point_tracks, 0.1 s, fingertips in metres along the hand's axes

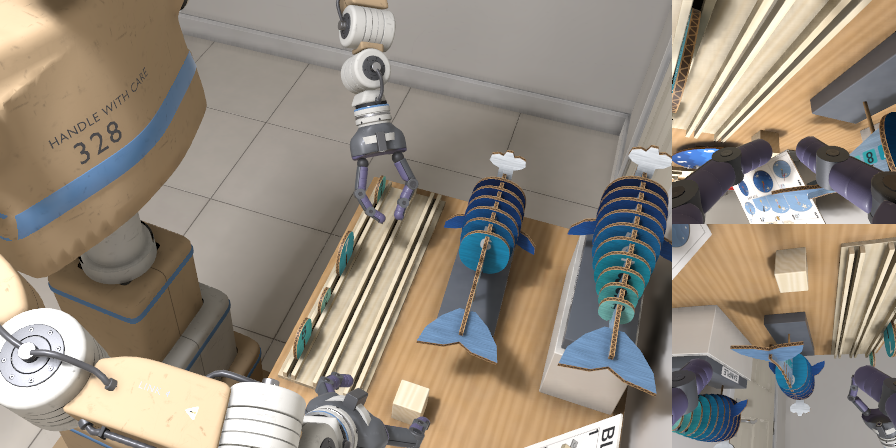R 56 217 895, 40 1 92, -84 -40 37, 89, tips 0 -53 146, 0 53 146. L 88 -18 1225, 17 98 6, 98 -18 13, 14, tips 0 16 146, 0 -15 146. Base. Camera 1007, 0 -69 -73
0: (342.0, 426.0, 0.785)
1: (420.5, 424.5, 0.875)
2: (342.9, 380.1, 0.915)
3 thumb: (0.000, -0.053, 0.146)
4 index: (0.000, 0.053, 0.146)
10: (376.2, 140.5, 1.218)
11: (398.2, 210.2, 1.228)
12: (378.2, 213.8, 1.223)
13 thumb: (0.000, 0.016, 0.146)
14 index: (0.000, -0.015, 0.146)
base: (0.000, 0.000, 0.000)

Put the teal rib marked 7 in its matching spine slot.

0: (342.0, 425.9, 0.785)
1: (420.5, 424.4, 0.875)
2: (343.0, 380.1, 0.915)
3 thumb: (0.000, -0.054, 0.146)
10: (375.6, 139.5, 1.229)
11: (389.7, 210.7, 1.236)
12: (369.1, 211.9, 1.235)
